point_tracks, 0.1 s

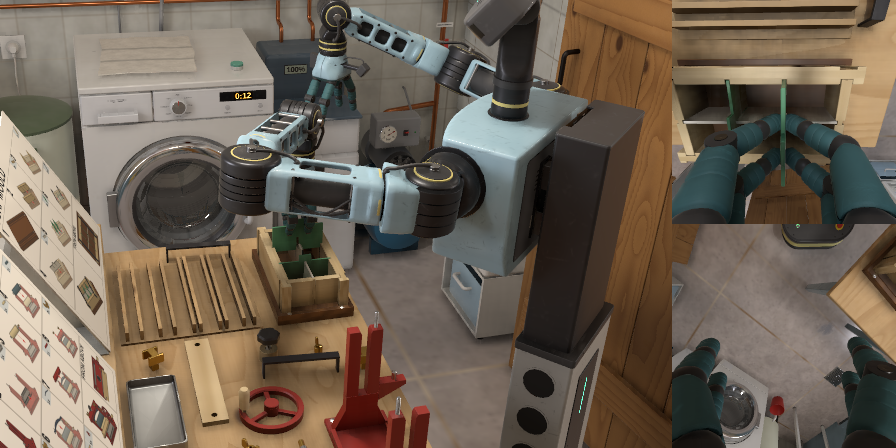R -13 -247 1963, -4 88 48, -54 38 -75, 112, tips 19 -66 131, 19 66 131, -19 66 131, -19 -66 131. L -74 4 1742, -3 89 46, -26 -45 85, 0, tips 19 6 130, 19 -8 131, -19 -7 131, -19 6 131. Base. Camera 955, 4 -88 -48
0: (331.2, 57.7, 1.906)
1: (345.3, 102.0, 2.012)
2: (312.4, 119.5, 1.914)
3: (0.019, -0.066, 0.131)
4: (0.019, 0.066, 0.131)
5: (-0.019, 0.066, 0.131)
6: (-0.019, -0.066, 0.131)
10: (297.7, 168.6, 1.687)
11: (295.6, 222.9, 1.750)
12: (297.9, 227.5, 1.733)
13: (0.019, 0.006, 0.130)
14: (0.019, -0.008, 0.131)
15: (-0.019, -0.007, 0.131)
16: (-0.019, 0.006, 0.131)
base: (0.000, 0.000, 0.000)

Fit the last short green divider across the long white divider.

0: (331.2, 57.7, 1.905)
1: (345.3, 102.0, 2.012)
2: (312.3, 119.5, 1.914)
10: (297.5, 171.9, 1.689)
11: (295.4, 225.9, 1.753)
12: (297.7, 230.6, 1.736)
13: (0.019, -0.015, 0.118)
14: (0.019, 0.024, 0.109)
15: (-0.019, 0.025, 0.109)
16: (-0.019, -0.024, 0.109)
